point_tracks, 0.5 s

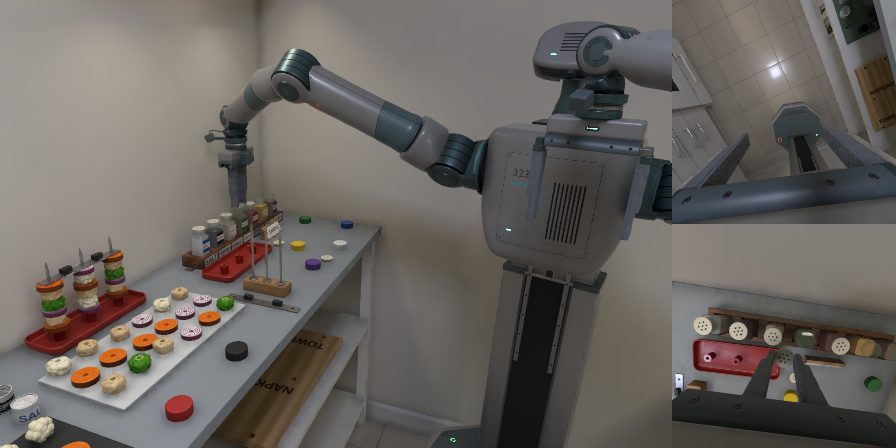R -304 -70 1460, -2 95 32, 35 -30 89, 35. L 390 -4 758, -2 94 33, -80 -21 56, 128. Base. Camera 563, 2 -95 -32
0: (235.9, 162.7, 1.421)
1: (233.1, 202.8, 1.436)
2: (242.4, 198.4, 1.484)
10: (590.2, 146.8, 0.718)
11: (528.3, 211.5, 0.799)
12: (627.9, 230.7, 0.716)
base: (0.000, 0.000, 0.000)

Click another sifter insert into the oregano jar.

0: (235.2, 164.0, 1.474)
1: (232.7, 202.5, 1.491)
2: (241.1, 198.5, 1.536)
10: (590.2, 146.8, 0.718)
11: (528.4, 211.6, 0.799)
12: (628.0, 230.7, 0.716)
